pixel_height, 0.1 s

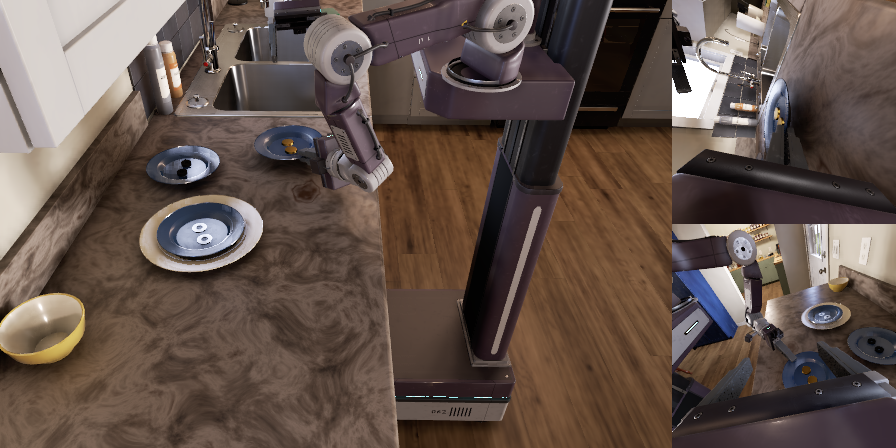R -82 435 1185, 8 47 -88, -100 7 -5, 110. L -70 623 1041, -53 34 78, 19 94 -28, 4. Camera 665, 0 62 78, 100 0 0

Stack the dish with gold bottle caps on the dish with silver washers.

R299052230500500500500 L297155059502488501496
